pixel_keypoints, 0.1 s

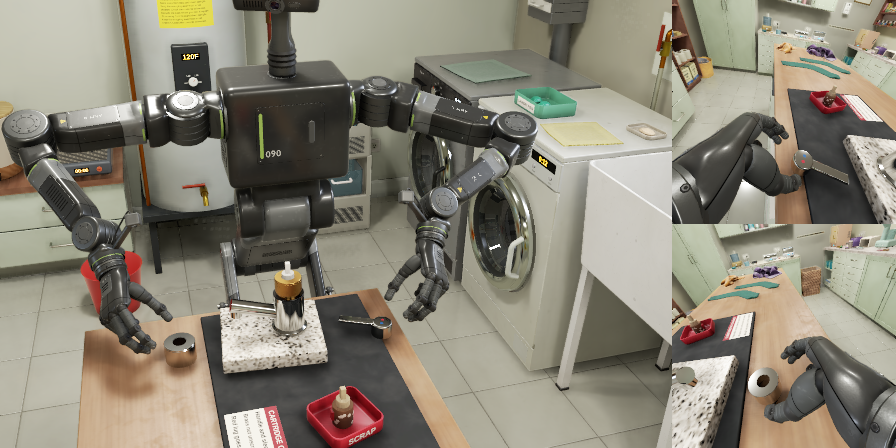R -331 196 1314, 69 68 23, -17 46 -87, 75, tips 15 2 125, 24 92 125, 6 93 126, -10 40 66, -21 39 60. L 125 155 1379, -62 78 3, -48 -41 78, 57, tips 15 -10 125, 24 -83 126, 6 -83 126, -10 -40 66, -21 -39 60. Base. Camera 850, 0 -88 -47

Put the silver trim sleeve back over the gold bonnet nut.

R272592500t500500500i500500500m499500500r500500500l501500499 L601547500551604502574636499t500500500i500500500m500501500r500500500l500500500 B500500500
